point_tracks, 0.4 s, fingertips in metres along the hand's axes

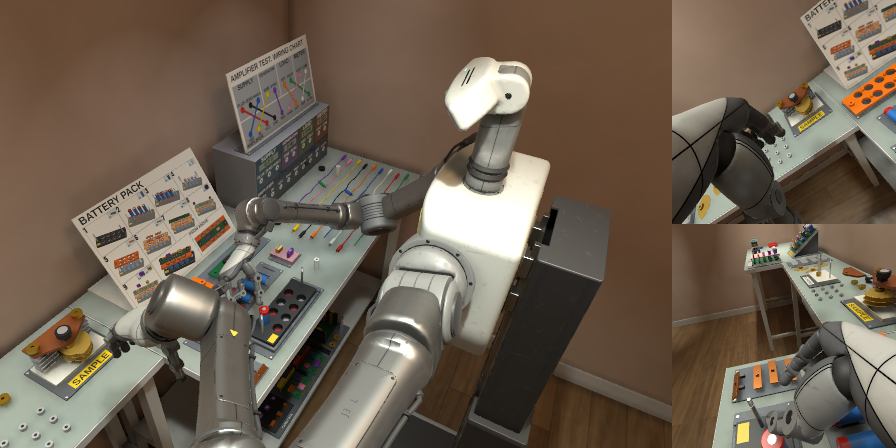R -213 200 1203, 38 92 9, -79 38 -48, 19, tips 14 26 134, 16 76 135, 7 47 78, -11 44 71. L -314 230 846, -6 78 62, 89 33 -33, 104, tips 9 10 133, 25 -112 135, 7 -113 135, -11 -113 131. Base. Camera 1013, 5 -78 -62
0: (229.2, 259.4, 1.193)
1: (255.8, 300.1, 1.212)
2: (241.8, 307.4, 1.194)
3 thumb: (0.014, 0.026, 0.134)
4 index: (0.016, 0.076, 0.135)
5 middle: (0.007, 0.047, 0.078)
6 ring: (-0.011, 0.044, 0.071)
10: (141.4, 308.9, 0.772)
11: (182.4, 370.6, 0.825)
12: (127.9, 341.1, 0.866)
13 thumb: (0.009, 0.010, 0.133)
14 index: (0.025, -0.112, 0.135)
15 middle: (0.007, -0.113, 0.135)
16 ring: (-0.011, -0.113, 0.131)
base: (0.000, 0.000, 0.000)

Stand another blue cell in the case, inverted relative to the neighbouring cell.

0: (222.4, 267.4, 1.152)
1: (244.8, 306.4, 1.204)
2: (231.4, 314.4, 1.182)
3 thumb: (0.015, 0.026, 0.135)
5 middle: (0.007, 0.047, 0.080)
10: (141.4, 308.9, 0.771)
11: (182.3, 370.6, 0.825)
12: (127.9, 341.1, 0.866)
